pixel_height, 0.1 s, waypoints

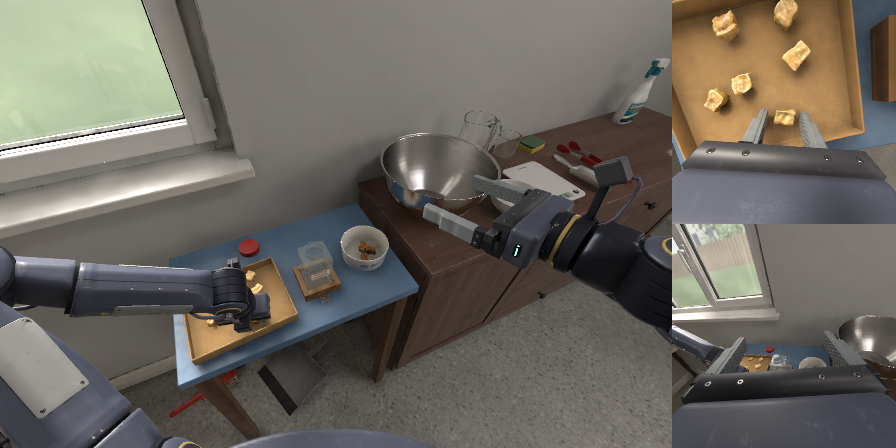R 174 279 333, -64 16 75, 76 8 64, 110. L -204 685 360, -4 96 27, 99 0 16, 45. Base. Camera 706, 0 71 71, 100 0 0

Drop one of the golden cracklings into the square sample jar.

R458197427 L251317022500500500474 B500500500
